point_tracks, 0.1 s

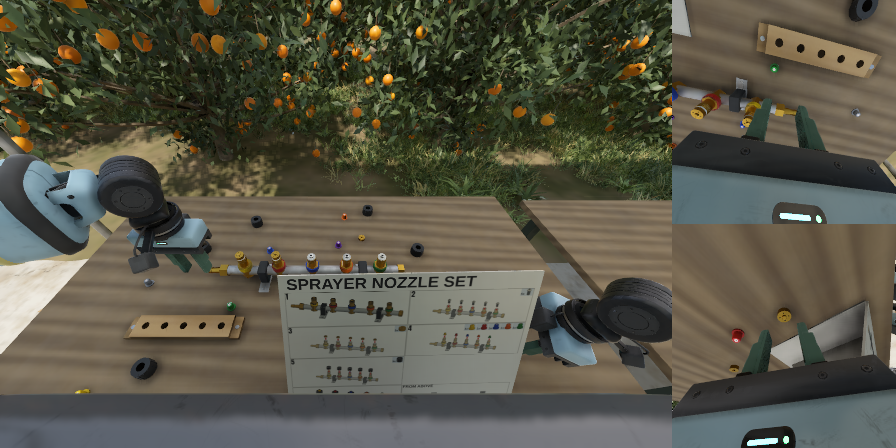R 385 247 483, -25 60 76, -36 67 -65, 36. L -298 89 477, 0 69 72, -100 -1 0, 34. Base. Camera 571, 0 -69 -72
0: (572.1, 323.1, 0.392)
1: (511.5, 325.2, 0.501)
2: (515.7, 351.4, 0.465)
10: (164.2, 226.6, 0.390)
11: (182.4, 264.7, 0.477)
12: (207.7, 265.0, 0.477)
base: (0.000, 0.000, 0.000)

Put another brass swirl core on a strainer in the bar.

0: (568.5, 326.3, 0.397)
1: (509.4, 327.6, 0.507)
2: (513.3, 353.7, 0.470)
10: (164.3, 226.7, 0.390)
11: (182.5, 264.8, 0.477)
12: (207.7, 265.0, 0.477)
